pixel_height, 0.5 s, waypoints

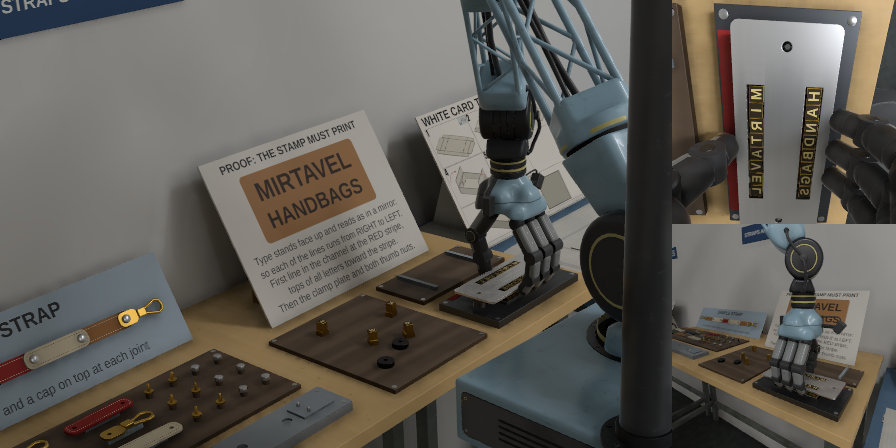R 251 770 1778, 1 100 -1, 73 -1 -69, 78, tips 0 -53 176, 30 48 178, 0 48 178, -30 48 178. Base. Camera 809, -2 35 94, 100 6 0

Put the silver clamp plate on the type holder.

R509275029499500500485t500520498i500489499m500490499r500490499 B500500500
